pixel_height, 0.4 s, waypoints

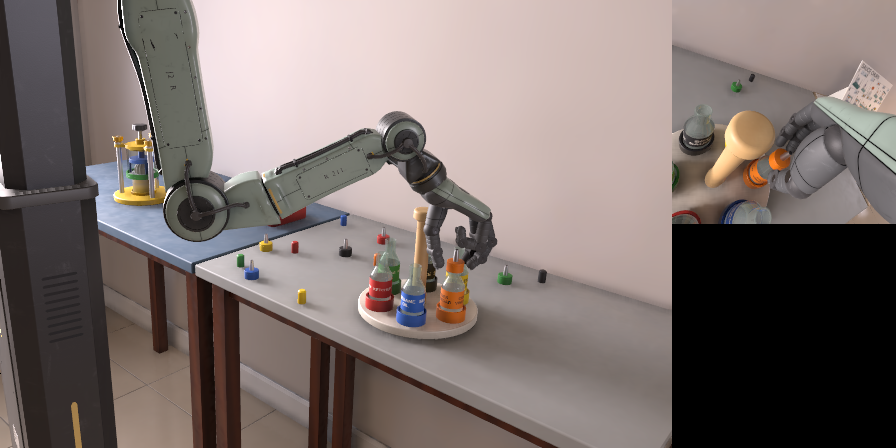R 229 424 1076, 1 100 1, 98 -1 21, 38, tips 20 28 148, 31 84 150, 8 85 149, -13 49 76. Base. Camera 561, 1 32 95, 100 -4 0

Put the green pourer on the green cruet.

R460233179500500500501t500499500i500500500m500501500r500499503 B500500500
